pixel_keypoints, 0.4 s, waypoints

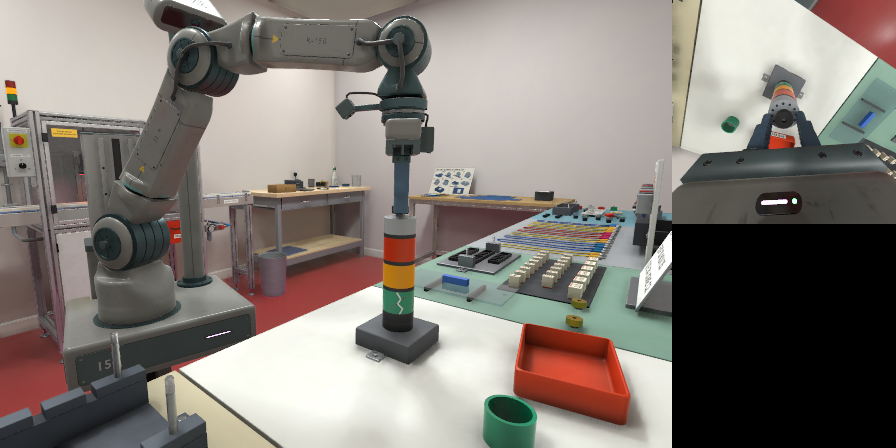R 100 -32 557, 0 99 16, 16 -16 97, 35. Camera 286, -1 -99 -16

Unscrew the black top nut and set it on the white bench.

R565350502561471503565465501
